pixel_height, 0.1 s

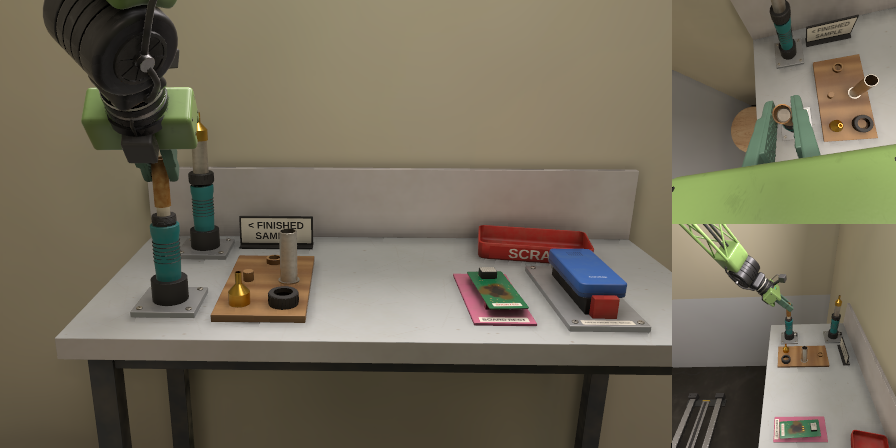R -215 173 752, -5 72 70, 100 0 8, 19. Camera 340, 0 30 95, 100 0 0

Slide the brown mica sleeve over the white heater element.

R163183157500500500496
